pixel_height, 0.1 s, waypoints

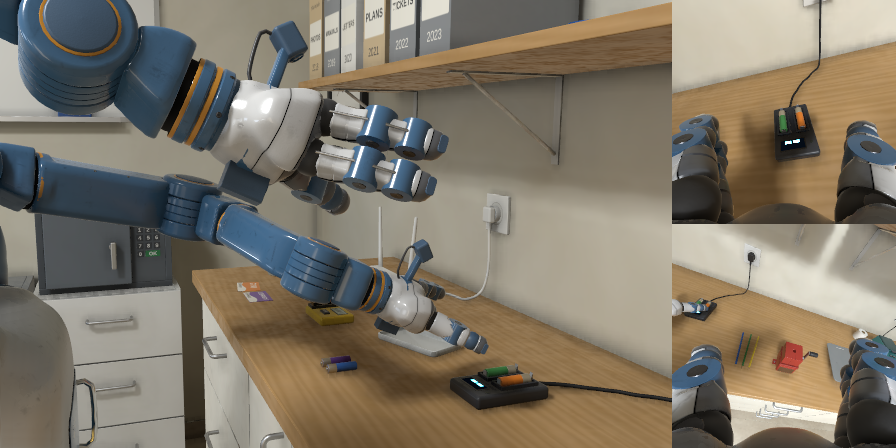R 22 40 492, 87 41 26, 39 -27 -88, 115, tips 0 -72 116, 15 70 117, -15 70 117. L 161 266 887, 86 39 32, 28 15 -95, 115, tips 0 72 116, 15 -71 117, -15 -71 117. Camera 387, 0 15 99, 100 -1 0

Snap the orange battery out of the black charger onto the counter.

R363218318 L448338092501501500500t500500500i500500500m500500500
